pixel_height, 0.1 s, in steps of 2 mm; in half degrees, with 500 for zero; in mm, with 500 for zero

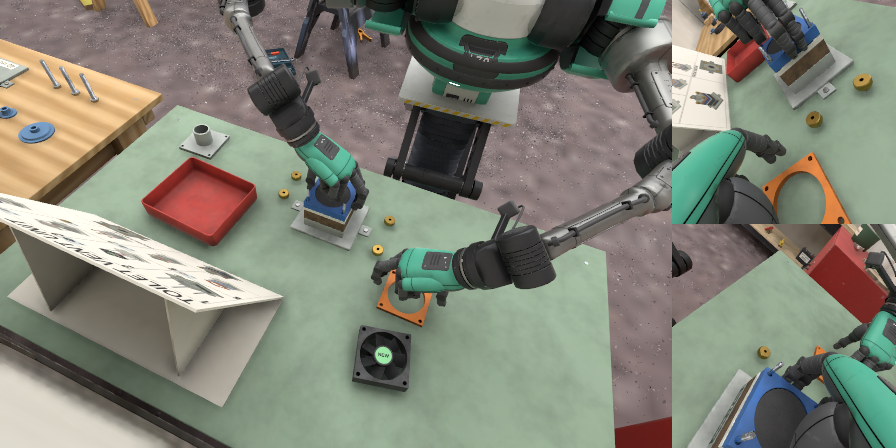R 30 523 464, 0 100 -1, 92 0 -39, 79, tips 15 1 125, 24 95 125, 6 95 125, -10 40 63, -21 39 57. L 169 567 290, -1 100 -1, 92 1 -39, 96, tips 15 10 124, 24 -104 125, 7 -104 126, -10 -42 59, -22 -41 53. Camera 1421, 5 80 60, 100 -7 0

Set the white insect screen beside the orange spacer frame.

R332192449500500500485t501520500i499490501m500490500r500500498l501501498 L412282436500500500500t500503500i500498499m500499500r500502505l501501505
